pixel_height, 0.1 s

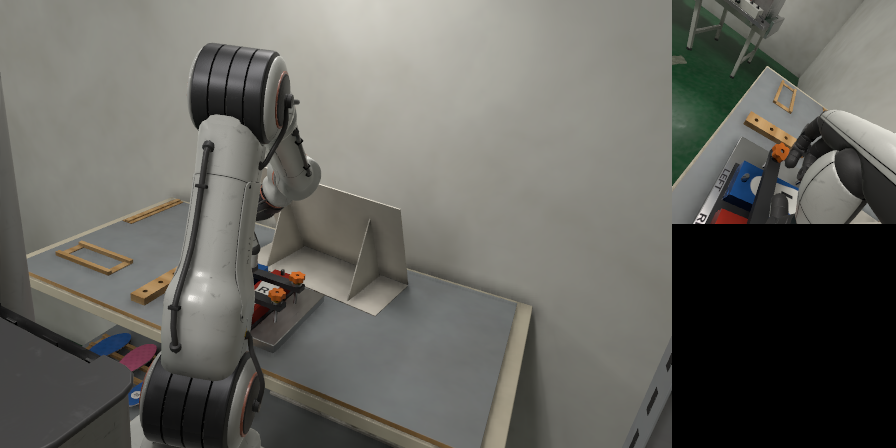R -178 560 1005, -3 100 3, -85 -4 52, 24, tips 23 35 154, 24 98 156, 9 62 105, -14 57 94, -30 55 85. Base. Camera 683, 4 39 92, 99 -11 0

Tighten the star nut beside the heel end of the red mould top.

R246274121498488500499t500500500i501500500m499500500r500500499l500500499 B500500500
